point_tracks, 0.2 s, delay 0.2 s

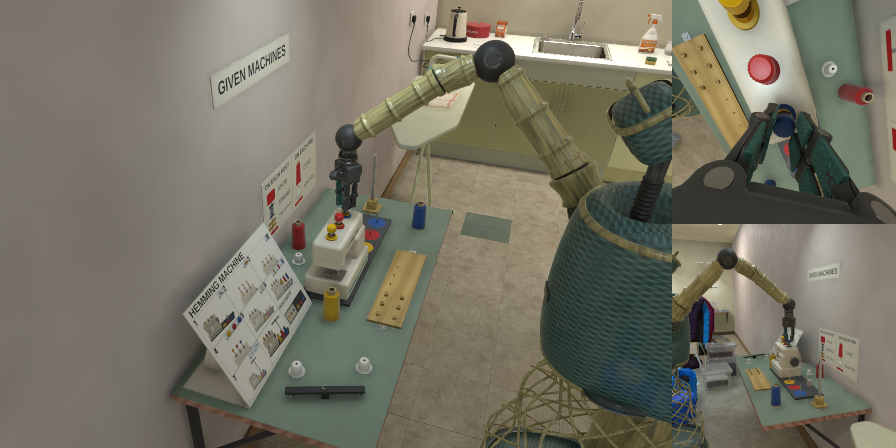R 34 -77 1829, -3 85 53, -56 -45 69, 26. Base. Camera 1933, 2 -84 -54
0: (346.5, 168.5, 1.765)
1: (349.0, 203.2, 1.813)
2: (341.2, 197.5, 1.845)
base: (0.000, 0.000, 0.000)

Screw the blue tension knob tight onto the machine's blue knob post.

0: (346.1, 169.6, 1.768)
1: (344.1, 202.9, 1.823)
2: (345.9, 200.0, 1.840)
